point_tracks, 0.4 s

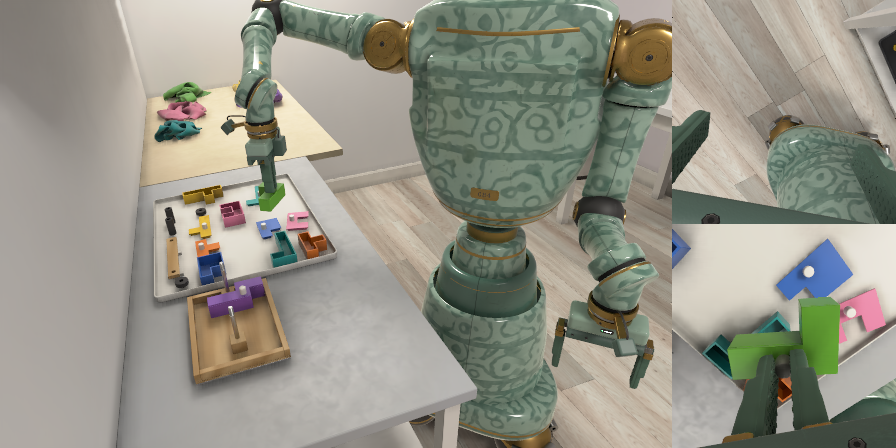R -148 -88 1076, 7 86 51, 16 -52 84, 11. L 447 250 824, 7 86 51, -89 -18 42, 110. Base. Camera 1373, -7 -86 -51
0: (261.7, 133.8, 1.014)
1: (267.7, 187.4, 1.063)
2: (271.5, 181.2, 1.089)
10: (608.2, 314.7, 0.763)
11: (552.5, 356.5, 0.851)
12: (636.5, 379.4, 0.796)
base: (0.000, 0.000, 0.000)

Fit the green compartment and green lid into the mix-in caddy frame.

0: (246.0, 146.0, 0.922)
1: (252.7, 202.7, 0.976)
2: (258.8, 198.3, 0.991)
10: (608.3, 314.8, 0.763)
11: (552.5, 356.6, 0.851)
12: (636.5, 379.5, 0.796)
base: (0.000, 0.000, -0.001)
